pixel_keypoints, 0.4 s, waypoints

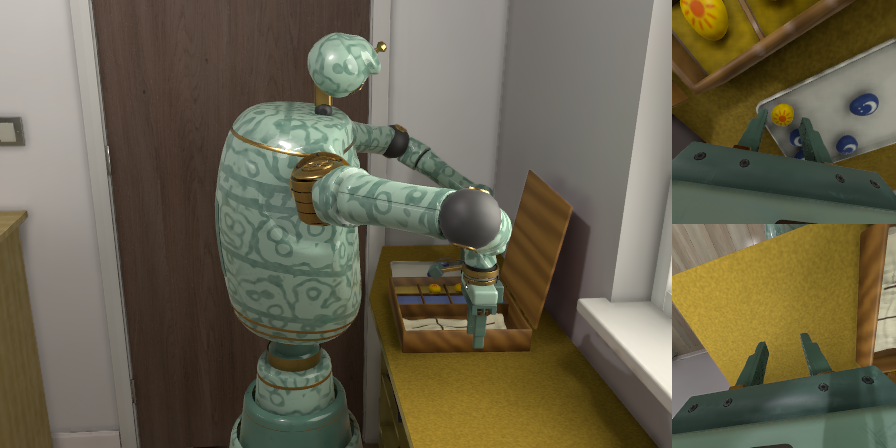R 277 221 1402, 0 94 34, -2 -34 94, 46. L 383 134 1965, -1 94 33, -77 -22 60, 45. Base. Camera 808, 0 -94 -33

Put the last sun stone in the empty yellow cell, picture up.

R641582500 L633510505620565505640575505 B500500500
